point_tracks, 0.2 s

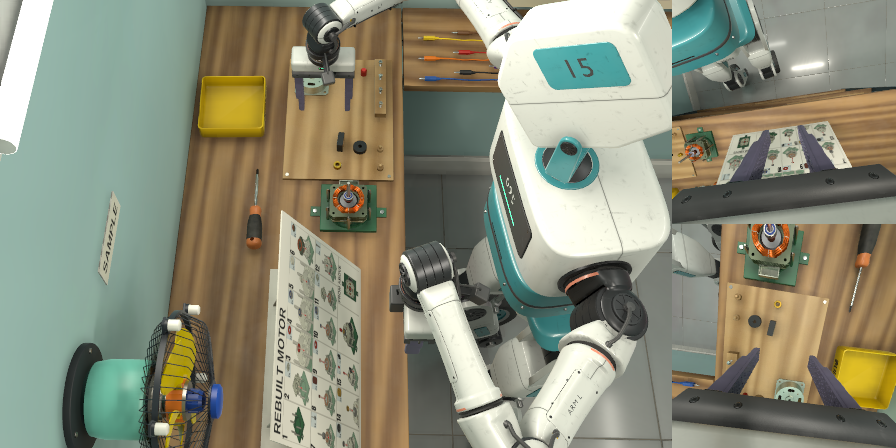R -25 -266 1801, 0 47 88, -100 -1 1, 89. L 128 179 1366, 0 46 89, -2 89 -46, 51. Base. Camera 1578, -1 -46 -89
0: (322.7, 68.0, 1.695)
1: (348.3, 102.8, 1.800)
2: (299.0, 102.1, 1.802)
10: (417.2, 303.0, 1.259)
11: (411.5, 350.0, 1.350)
12: (410.6, 309.9, 1.382)
base: (0.000, 0.000, 0.000)

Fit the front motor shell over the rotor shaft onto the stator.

0: (317.5, 54.0, 1.730)
1: (342.8, 88.7, 1.836)
2: (294.5, 88.0, 1.837)
10: (417.0, 303.1, 1.260)
11: (411.4, 350.1, 1.350)
12: (410.5, 310.1, 1.382)
